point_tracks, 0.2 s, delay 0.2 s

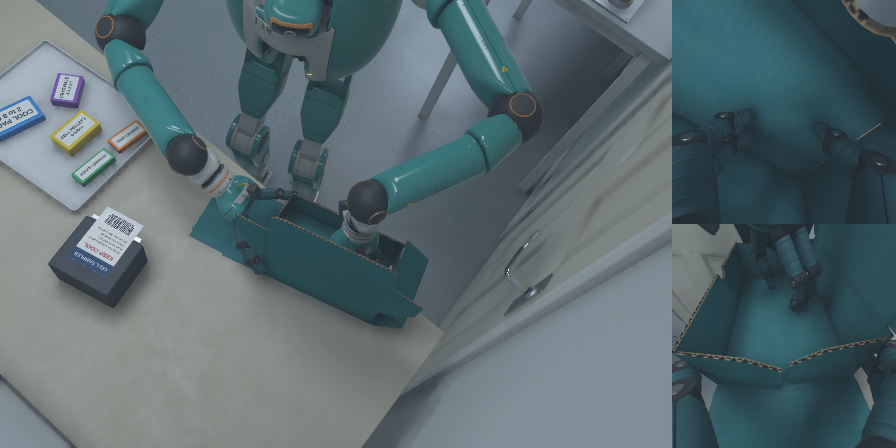R -107 19 1178, 68 61 41, -42 78 -46, 126, tips 0 -83 139, 12 87 138, -12 84 140. L 15 91 1183, -16 54 82, 96 -10 26, 60, tips 0 39 146, 12 -38 147, -12 -38 147. Base. Camera 1963, 17 -42 -89
0: (234.0, 194.2, 1.129)
1: (296.9, 204.3, 1.212)
2: (262.1, 263.3, 1.144)
3: (0.000, -0.083, 0.139)
4: (0.012, 0.087, 0.138)
5: (-0.012, 0.084, 0.140)
10: (354.5, 237.5, 1.084)
11: (362.3, 267.2, 1.193)
12: (323.1, 272.2, 1.173)
13: (0.000, 0.039, 0.146)
14: (0.012, -0.038, 0.147)
15: (-0.012, -0.038, 0.147)
base: (0.000, 0.000, 0.000)

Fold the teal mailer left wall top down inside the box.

0: (235.1, 195.5, 1.128)
1: (298.3, 205.8, 1.209)
2: (262.7, 264.9, 1.143)
3: (0.000, -0.064, 0.147)
4: (0.012, 0.082, 0.141)
5: (-0.012, 0.060, 0.149)
10: (356.9, 234.8, 1.076)
11: (357.2, 265.4, 1.182)
12: (331.1, 268.6, 1.168)
13: (0.000, 0.019, 0.141)
14: (0.012, -0.023, 0.144)
15: (-0.012, -0.023, 0.144)
